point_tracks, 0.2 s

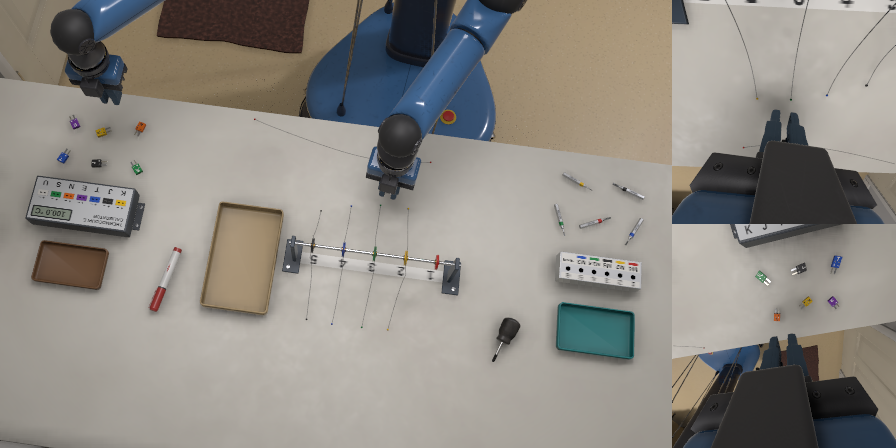R -441 -252 1481, -1 31 95, -99 -14 4, 13. L 108 -70 1536, -2 38 92, -96 -26 9, 13. Camera 2278, 1 -31 -95
0: (91.6, 63.0, 1.367)
1: (118.0, 95.5, 1.481)
2: (101.7, 93.3, 1.482)
10: (393.6, 161.7, 1.425)
11: (380.4, 186.6, 1.537)
12: (395.9, 190.8, 1.534)

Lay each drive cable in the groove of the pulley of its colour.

0: (91.7, 63.0, 1.367)
1: (118.1, 95.6, 1.481)
2: (101.7, 93.4, 1.482)
10: (406.2, 151.5, 1.425)
11: (393.0, 174.0, 1.540)
12: (406.6, 182.3, 1.534)
